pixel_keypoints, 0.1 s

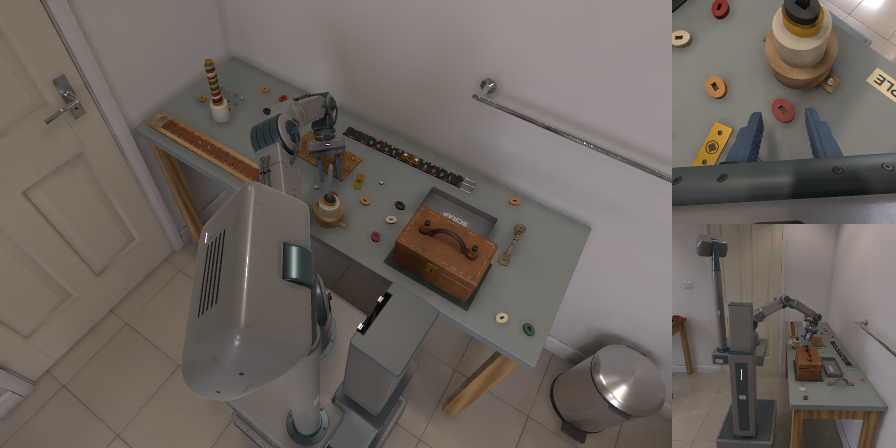R -17 -147 1381, 13 94 30, -97 18 -14, 43. Base. Camera 1118, 3 -57 -82

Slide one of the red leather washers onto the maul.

R490373503503427503484432503 B500500500
